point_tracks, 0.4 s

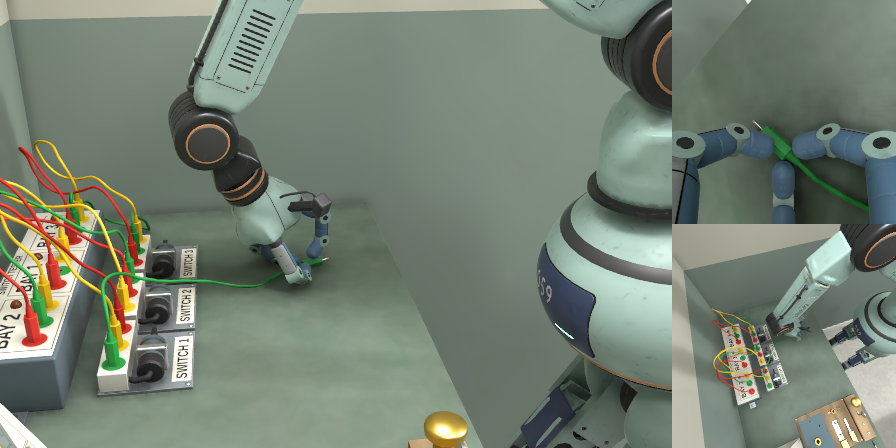R -40 55 1013, 44 65 62, -71 67 -20, 17, tips 0 -17 133, 14 8 132, -14 8 132. Base. Camera 483, 0 -91 -42
0: (260.1, 204.6, 0.939)
1: (314.8, 254.5, 1.017)
2: (295.0, 273.3, 1.009)
3: (0.000, -0.017, 0.133)
4: (0.014, 0.008, 0.132)
5: (-0.014, 0.008, 0.132)
base: (0.000, 0.000, 0.000)

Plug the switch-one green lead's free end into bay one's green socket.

0: (260.1, 206.2, 0.940)
1: (312.8, 257.9, 1.017)
2: (297.1, 272.8, 1.011)
4: (0.010, 0.006, 0.132)
5: (-0.008, 0.005, 0.133)
